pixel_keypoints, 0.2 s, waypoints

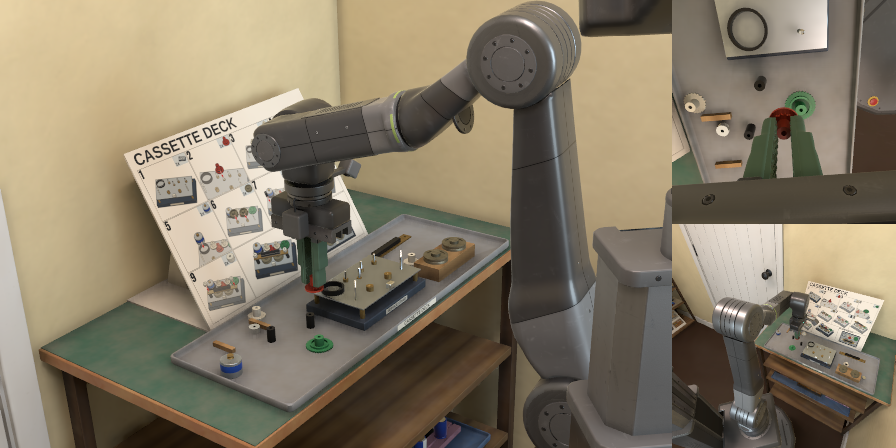R -33 76 1386, 3 92 39, 80 21 -56, 11. Base. Camera 1531, -4 -92 -40

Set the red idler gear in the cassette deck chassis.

R516421573512525570525530573 B500500500
